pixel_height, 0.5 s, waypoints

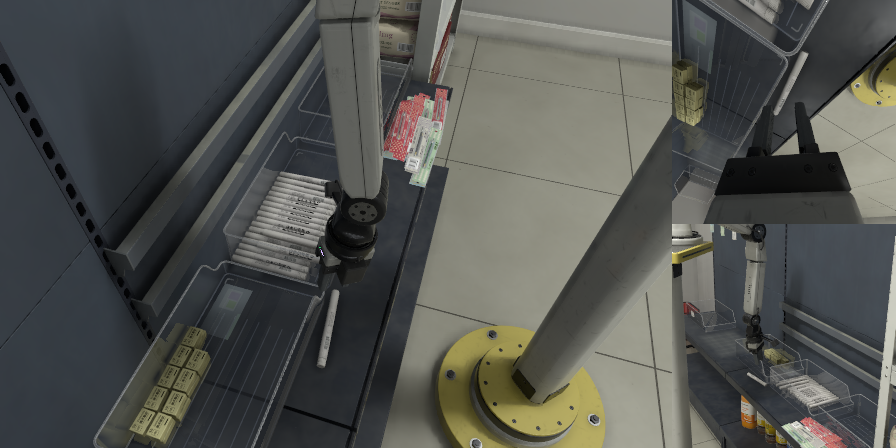R 3 610 426, -19 98 3, 92 17 34, 24. Camera 719, 1 75 66, 100 -1 0

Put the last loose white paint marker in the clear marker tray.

R333326078486541506500
